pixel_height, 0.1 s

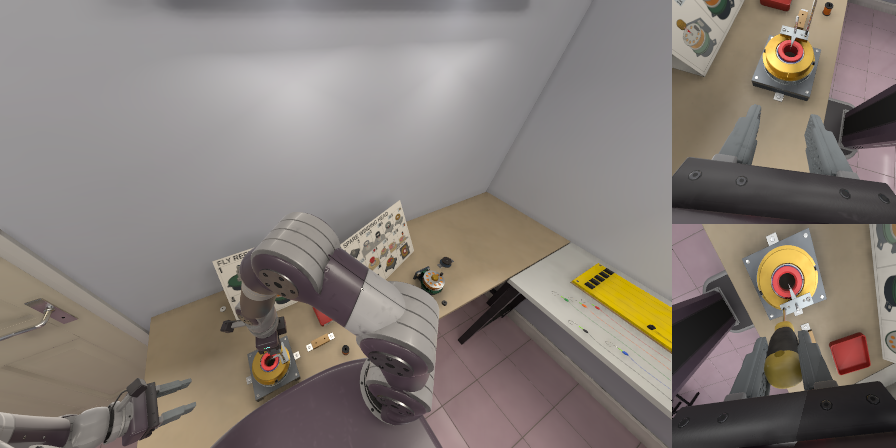R -175 683 229, -1 100 0, -27 0 96, 32. L -391 732 116, 56 72 42, 56 5 -83, 50. Base. Camera 938, 0 69 73, 100 0 0

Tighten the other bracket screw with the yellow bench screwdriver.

R273342253500519500468 B500500500
